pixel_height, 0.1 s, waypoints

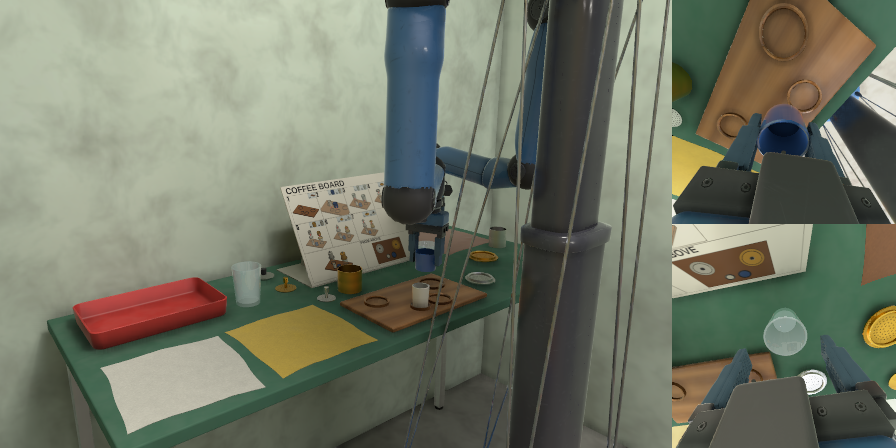R 269 425 1548, 0 100 0, 80 0 61, 88. L 221 428 1274, -1 100 0, 86 1 -51, 55. Base. Camera 552, 0 26 97, 100 1 0

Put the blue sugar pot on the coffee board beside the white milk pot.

R426227127500498500500 L438281064499505499494 B500500500
